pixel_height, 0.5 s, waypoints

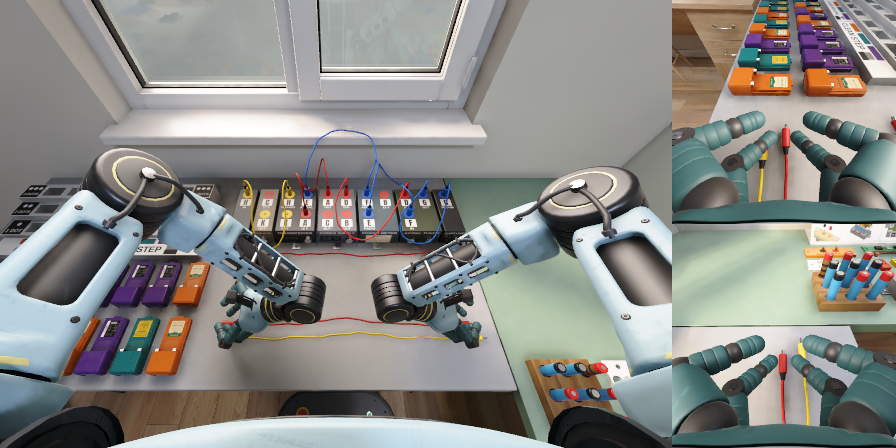R 292 572 175, 87 50 0, 0 0 -100, 32, tips 19 -24 109, 19 24 109, -19 16 131, -19 -15 131. L -245 574 175, -87 50 0, 0 0 100, 32, tips 19 24 109, 19 -24 109, -19 -15 131, -19 15 131. Base. Head 0 53. Camera 635, 0 80 60, 100 0 0

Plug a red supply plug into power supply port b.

R469316059500500500499t500499500i500500500m500500500r500499500 L222317058500500500501t500500500i500500500m500499500r500501500 B499500500
